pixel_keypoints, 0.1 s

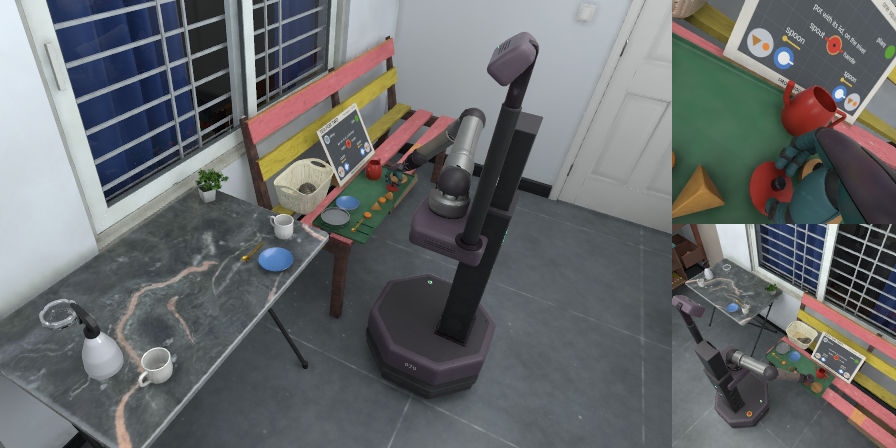R 285 -199 2292, -7 78 62, -67 -49 55, 33, tips 15 23 124, 24 72 125, 6 71 125, -10 40 66, -22 39 60. Base. Camera 1771, 7 -78 -62

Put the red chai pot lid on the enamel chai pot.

R559408500559442502553436498t500505500i500496500m500495500r500500500l500500500
